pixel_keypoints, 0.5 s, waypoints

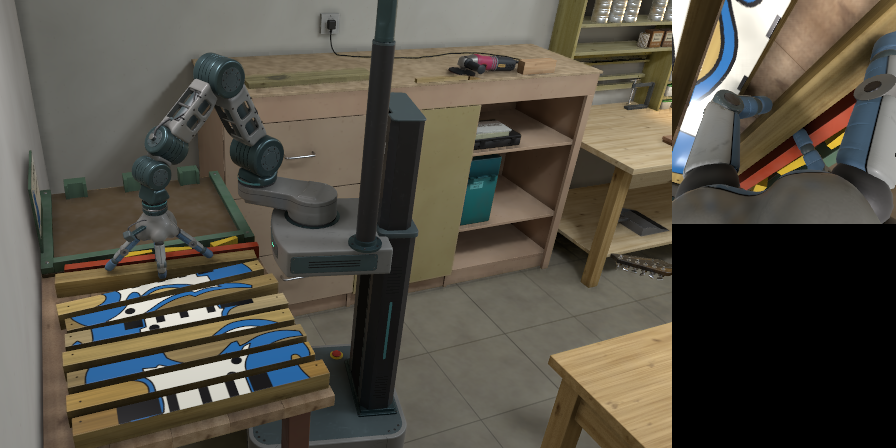R -452 106 1601, -6 87 49, -32 -48 82, 48, tips 0 -34 158, 124 0 139, 0 32 157, -124 0 138. Base. Camera 1770, 6 -87 -49

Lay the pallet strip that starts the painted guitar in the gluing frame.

R321504503326573505324555500t500509499i500500500m500497499r500500500 B500500500
